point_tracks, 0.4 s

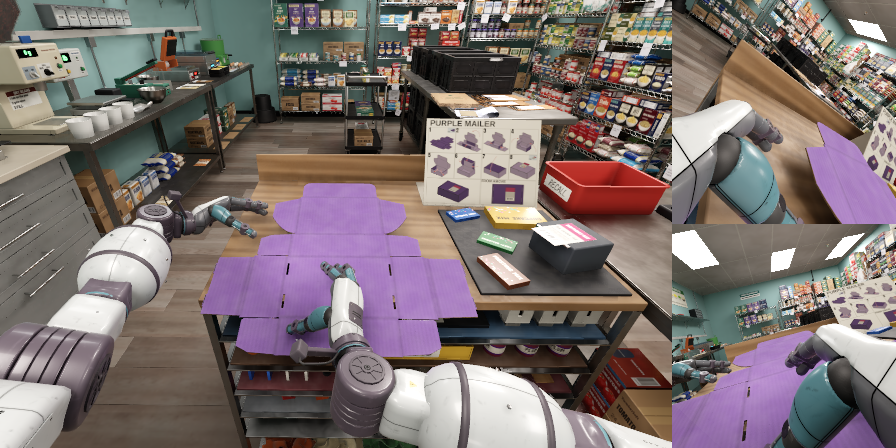R -49 151 678, -57 9 82, 48 -77 42, 119, tips 22 -14 152, 30 130 153, 6 130 155. L -223 -13 929, 95 28 15, -2 52 -86, 119, tips 21 14 152, 30 -130 154, 5 -130 155. Base. Head 0 31. Camera 514, 0 -85 -52
0: (345.9, 302.1, 0.580)
1: (293.2, 326.7, 0.649)
2: (327.7, 268.2, 0.708)
3: (0.022, -0.014, 0.152)
4: (0.030, 0.130, 0.153)
5: (0.006, 0.130, 0.155)
10: (213.0, 206.4, 0.912)
11: (249.9, 231.7, 0.870)
12: (260.9, 206.8, 0.989)
13: (0.021, 0.014, 0.152)
14: (0.030, -0.130, 0.154)
15: (0.005, -0.130, 0.155)
base: (0.000, 0.000, 0.000)
head: (0.000, 0.548)

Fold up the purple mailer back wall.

0: (345.9, 302.3, 0.581)
1: (293.4, 326.9, 0.650)
2: (327.7, 268.3, 0.708)
3: (0.020, -0.014, 0.152)
4: (0.030, 0.130, 0.154)
10: (220.8, 207.4, 0.911)
11: (258.2, 232.8, 0.869)
12: (268.2, 207.7, 0.988)
